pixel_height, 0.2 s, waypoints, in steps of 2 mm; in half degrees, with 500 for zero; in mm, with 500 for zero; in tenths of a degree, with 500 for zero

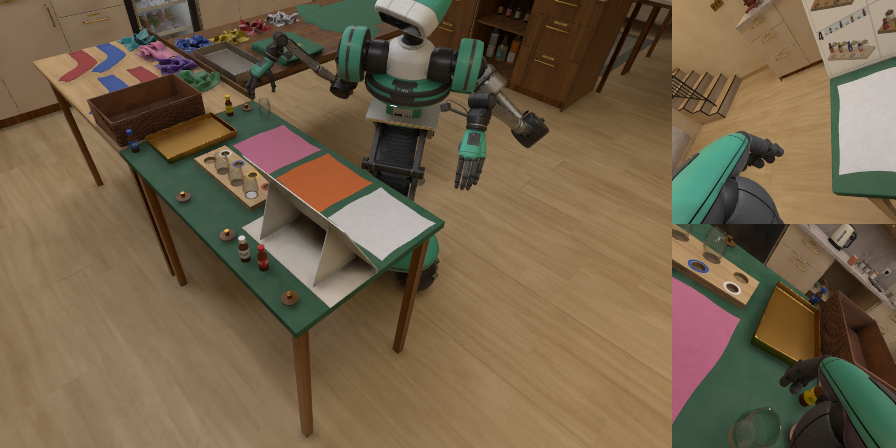R -291 850 1683, 0 100 0, -85 0 -53, 79, tips 15 0 124, 24 94 126, 6 94 125, -10 40 66, -22 39 59. L 398 799 1067, 0 100 0, 27 0 96, 96, tips 15 12 123, 21 -106 124, 4 -106 125, -12 -107 122, -28 -104 102. Base. Camera 1792, 1 69 72, 100 -2 0

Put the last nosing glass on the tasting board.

R263100450500500500499t500500500i500500500m500500500r500500499l500500500 L459173496 B500500500
